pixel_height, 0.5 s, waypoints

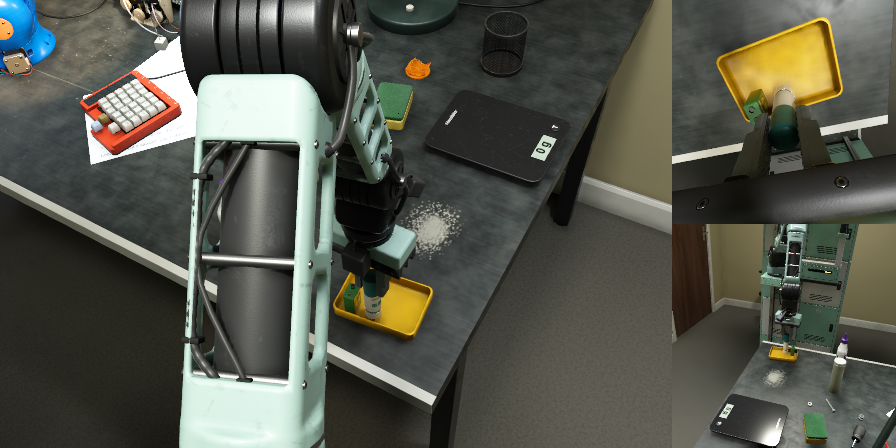R -13 795 534, 0 100 0, 85 0 -52, 23. Camera 885, -6 78 63, 100 8 0

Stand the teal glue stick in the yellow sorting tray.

R371285080500500500477
